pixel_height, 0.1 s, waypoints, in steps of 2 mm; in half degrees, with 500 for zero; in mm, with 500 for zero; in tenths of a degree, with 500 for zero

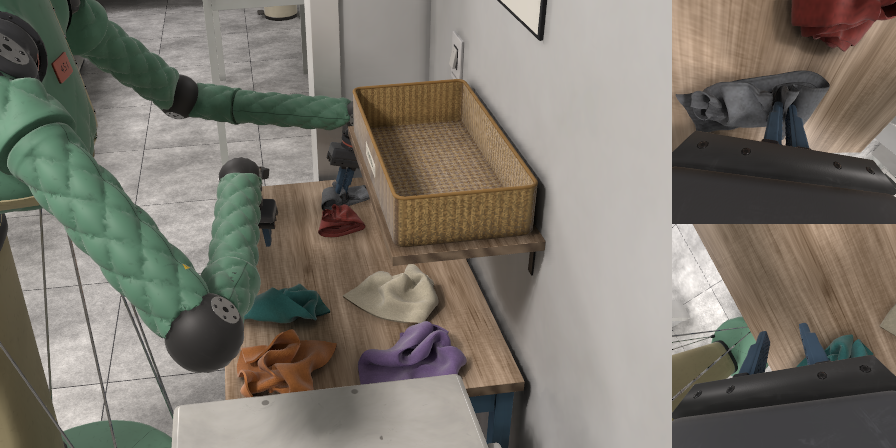R -208 970 1546, 4 93 38, 99 1 -13, 43. L -20 1056 1924, -27 96 -7, -93 -27 -23, 7. Base. Camera 1871, -2 52 86, 100 3 0

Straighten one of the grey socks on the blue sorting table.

R255238450499501500500 L342187407500500500514 B500499500
